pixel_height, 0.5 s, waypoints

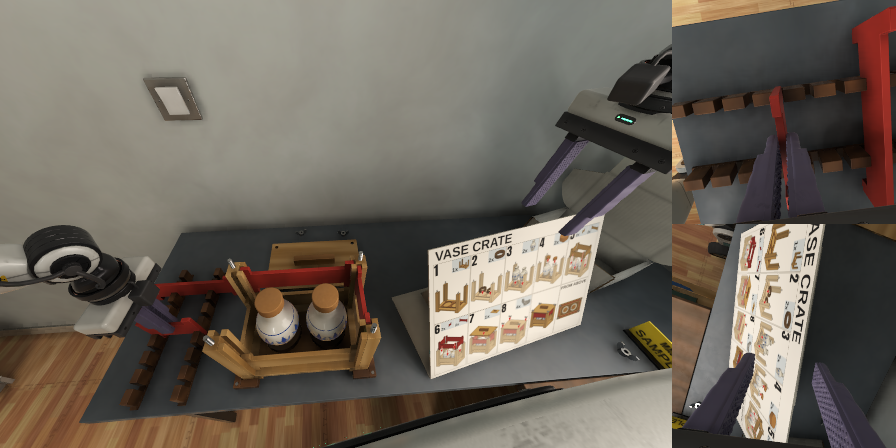R 354 254 272, 0 100 0, -27 0 96, 60. L -365 504 183, 0 100 0, -7 0 100, 7. Base. Head -12 46. Camera 582, 0 72 69, 100 0 0

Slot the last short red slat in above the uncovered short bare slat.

R550211328 L127290231500561500493 B500500500
